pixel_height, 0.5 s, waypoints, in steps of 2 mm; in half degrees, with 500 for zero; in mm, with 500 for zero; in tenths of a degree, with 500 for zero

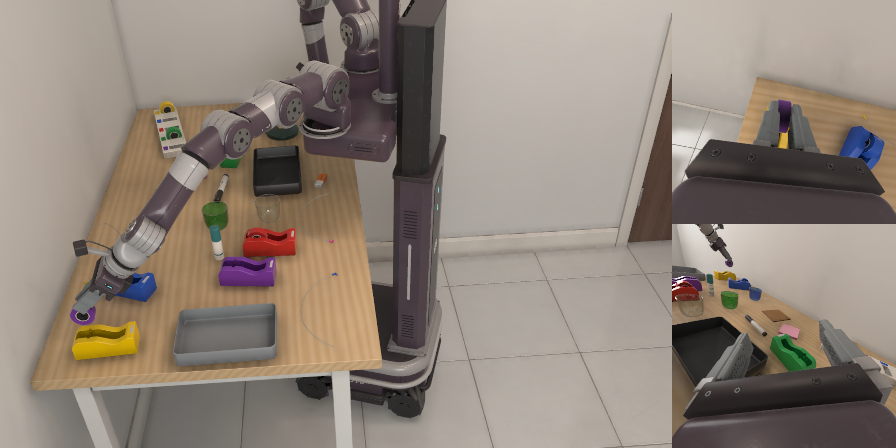R -247 962 1947, -73 7 -68, -64 -42 64, 94. L -572 976 1088, -71 69 -9, -11 1 99, 18. Base. Camera 1895, -2 59 81, 100 4 0

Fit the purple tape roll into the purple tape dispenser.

R267105467 L123267481500506491483 B500500500
